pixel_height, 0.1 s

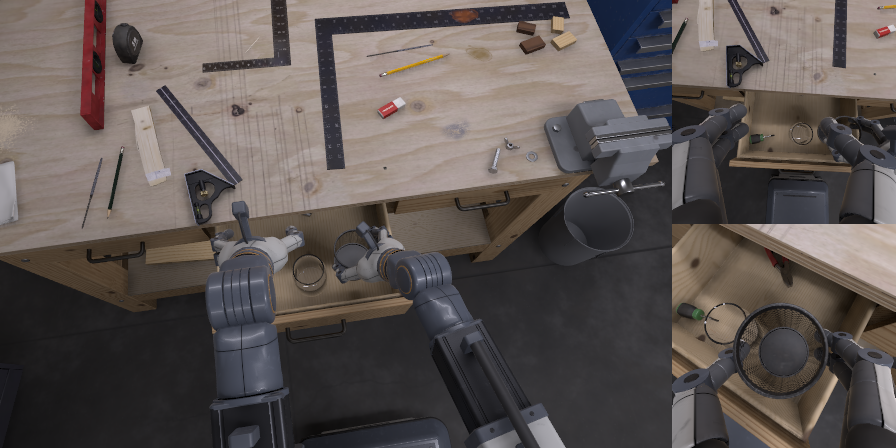R 34 867 263, -38 83 41, 74 1 67, 71, tips 0 -47 145, 12 41 146, -12 41 146. L -126 686 234, -9 82 56, 99 -1 16, 81, tips 0 50 146, 12 -48 147, -12 -48 147. Camera 1018, -1 94 35, 100 1 0

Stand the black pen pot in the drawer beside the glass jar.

R353262102500499500486t500528495i500477496m500476496 L259236332500500500501t500500500i500500500m500500500
